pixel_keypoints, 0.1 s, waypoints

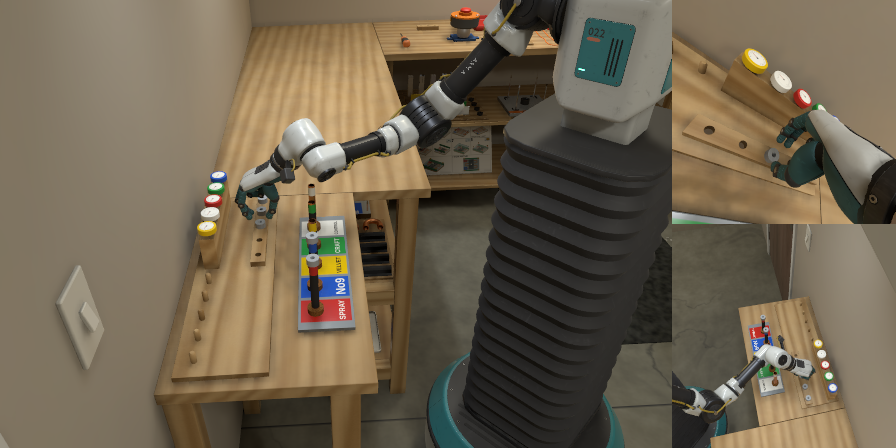R -178 -25 1302, -2 78 63, -100 -7 6, 29, tips 15 25 124, 24 69 125, 7 69 125, -10 40 66, -21 39 60. Base. Camera 784, -3 -82 -57

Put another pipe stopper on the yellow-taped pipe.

R419420501432486501415483501t500500500i500500500m500499500r500500500l500500499 B500500500
